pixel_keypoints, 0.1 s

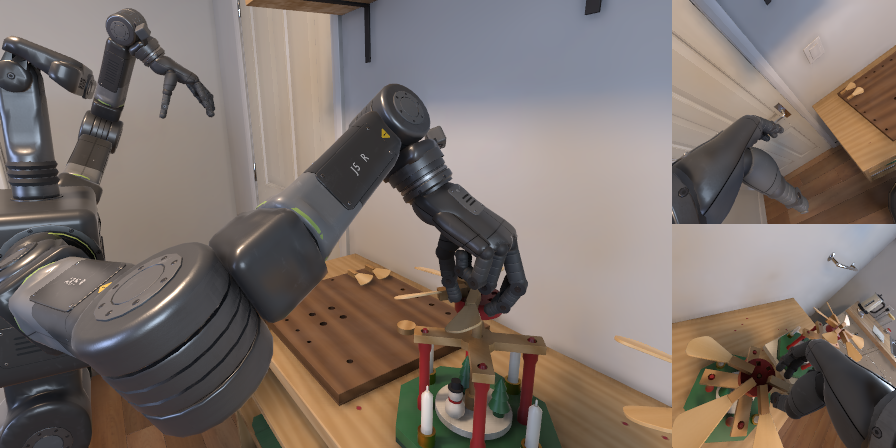R 163 85 464, 5 94 33, 83 15 -53, 30, tips 15 25 125, 26 71 126, 6 68 125, -10 40 59, -22 40 53. L -378 -283 1004, 4 96 27, -86 17 -49, 96, tips 15 12 123, 21 -106 124, 4 -106 125, -13 -107 122, -28 -104 102. Base. Camera 437, -4 -96 -27

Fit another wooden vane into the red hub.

R645438492614580496661595490t500499500i498502499m500503500r500500503l501500504 L345258500 B500500500
